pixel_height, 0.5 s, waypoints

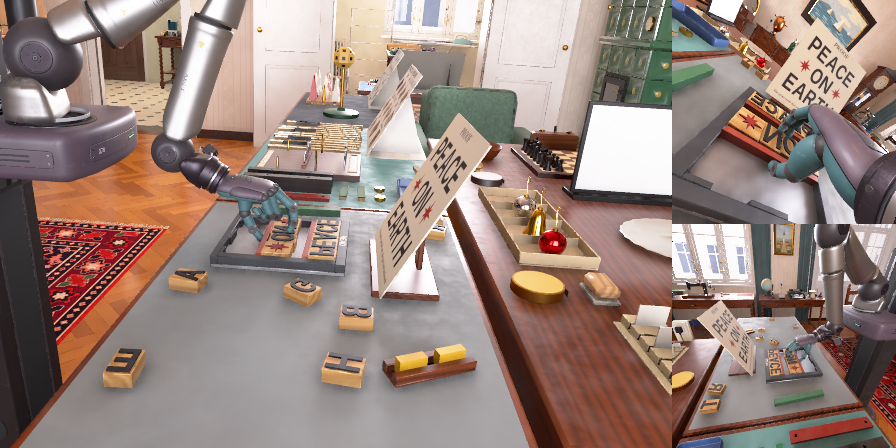R -96 398 979, 39 92 -1, 92 -39 -5, 49, tips 16 13 124, 24 77 125, 7 78 125, -10 41 66, -22 39 59. Base. Camera 434, 2 36 93, 100 -5 0

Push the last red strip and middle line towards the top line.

R285229037500501496497t499503500i500500500m500500500l500500500 B500500500
